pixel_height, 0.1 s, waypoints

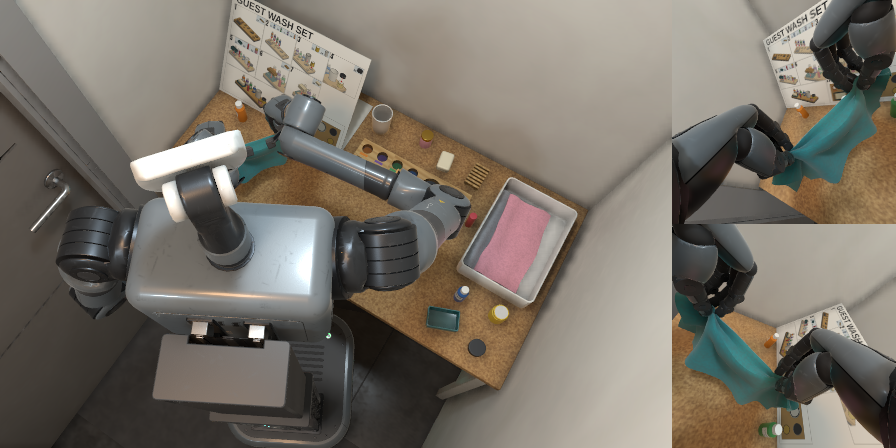R -136 1197 710, 0 100 0, -56 0 83, 2, tips 15 38 123, 24 55 124, 6 58 125, -13 50 121. L -274 1196 649, 0 100 -1, 21 -1 -98, 0, tips 18 -41 122, 24 -58 125, 6 -56 124, -13 -50 121. Base. Camera 1408, 0 93 36, 100 0 0

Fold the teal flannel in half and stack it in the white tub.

R279129211500500500498t507532484i498481491m500488495r500499499 L221151211500500500500t503471485i498521490m500509495r500500500 B487500469
